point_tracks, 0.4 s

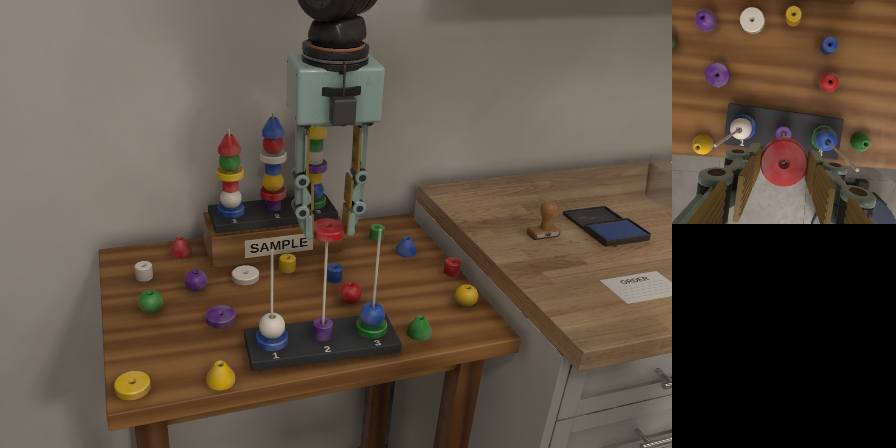R -12 -8 1022, -4 88 47, 97 -8 24, 50. Base. Camera 720, 5 -88 -47
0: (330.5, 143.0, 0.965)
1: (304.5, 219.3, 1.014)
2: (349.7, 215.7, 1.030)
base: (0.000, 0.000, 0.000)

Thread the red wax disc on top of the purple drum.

0: (328.4, 187.2, 0.998)
1: (305.0, 258.8, 1.047)
2: (345.3, 255.1, 1.062)
